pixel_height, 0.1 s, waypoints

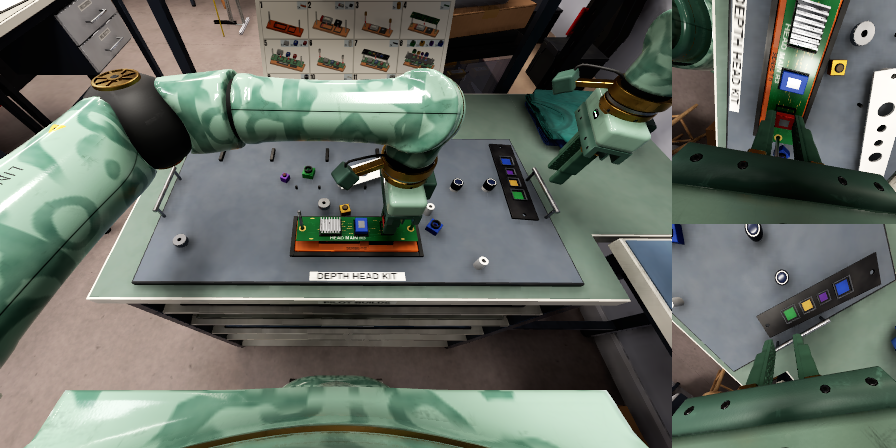R 397 340 324, -1 100 0, 34 0 94, 25. L 93 380 245, 0 100 0, 1 0 100, 23. Base. Head 0 58. Camera 452, 0 85 53, 100 0 0

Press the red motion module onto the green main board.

R558169112 L388219071500500500477 B499500500 E500499
